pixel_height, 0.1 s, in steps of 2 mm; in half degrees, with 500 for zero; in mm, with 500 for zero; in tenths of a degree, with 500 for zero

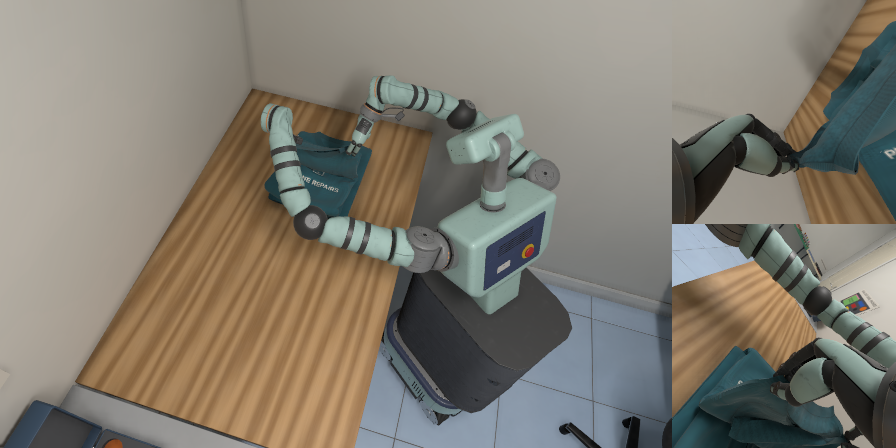R 108 1038 958, -19 97 12, -48 1 -88, 2, tips 12 33 103, 17 47 105, 3 47 104. L -135 1038 1031, -29 95 15, -17 10 -98, 0, tips 12 -32 106, 18 -43 106, 4 -35 104. Base. Camera 2061, 4 83 55, 100 -5 0

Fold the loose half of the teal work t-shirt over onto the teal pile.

R356144513499501498498t503517493i500487494m500496498 L277124513499499503500t503475489i498516493m501504497
